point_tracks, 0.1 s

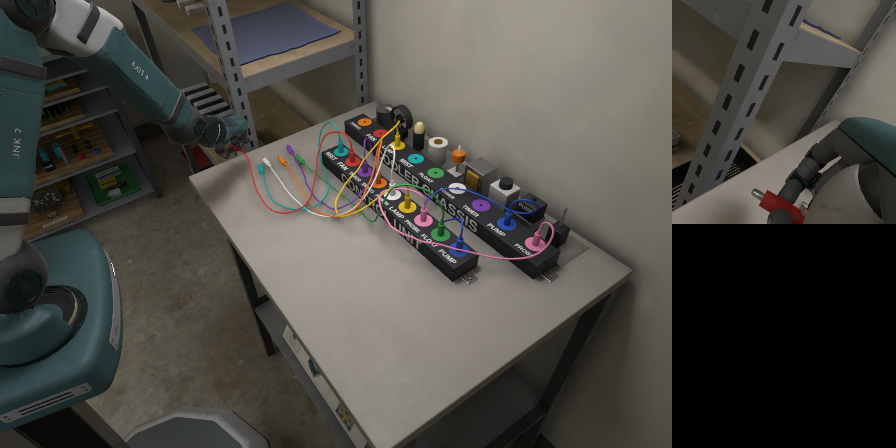R -236 -173 1106, -3 48 87, 60 -69 40, 0, tips 18 36 105, 19 57 107, 7 45 61. Base. Camera 1537, -8 -72 -69
0: (226.8, 115.1, 1.001)
1: (232.4, 152.5, 1.102)
2: (238.3, 147.1, 1.111)
3: (0.018, 0.036, 0.105)
4: (0.019, 0.057, 0.107)
5: (0.007, 0.045, 0.061)
base: (0.000, 0.000, 0.000)

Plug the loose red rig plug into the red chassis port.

0: (218.7, 100.3, 0.983)
1: (230.3, 141.1, 1.082)
2: (235.2, 135.1, 1.090)
3: (0.019, 0.043, 0.102)
4: (0.020, 0.049, 0.103)
5: (0.007, 0.046, 0.062)
